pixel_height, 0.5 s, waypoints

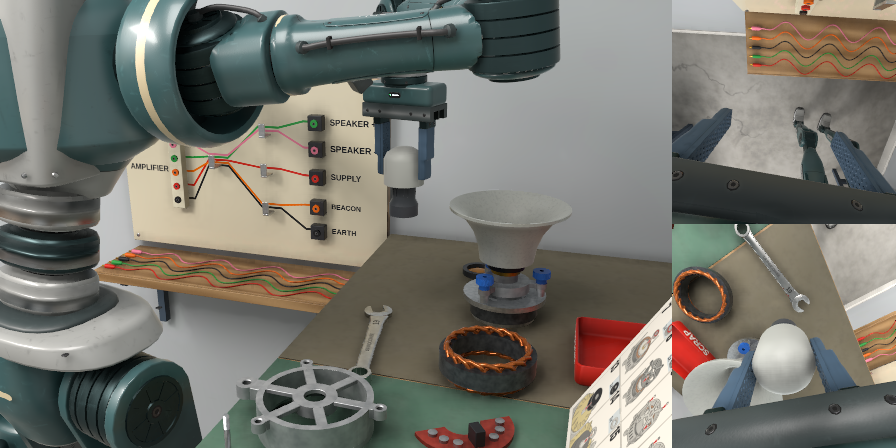R 94 239 985, 1 100 0, -80 1 60, 57. L -448 230 1414, 0 100 0, 86 0 -51, 110. Base. Camera 481, 0 31 95, 100 2 0

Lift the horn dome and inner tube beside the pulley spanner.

R345226156500500501497 L114117251 B500500500
